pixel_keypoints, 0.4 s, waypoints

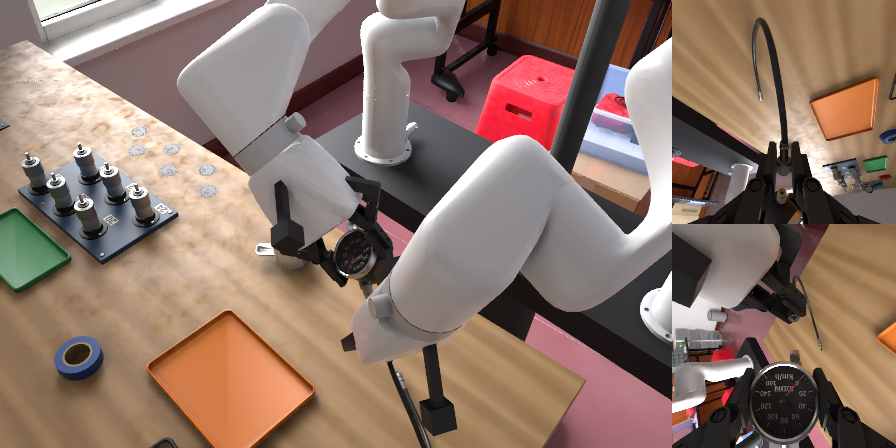R 25 36 697, 62 76 19, -74 49 45, 58. L 57 130 652, -14 43 89, -95 20 -24, 15. Camera 730, 0 -72 -69

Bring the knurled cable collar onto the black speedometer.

R463409458549519444508549465 L571655437536684460554682451
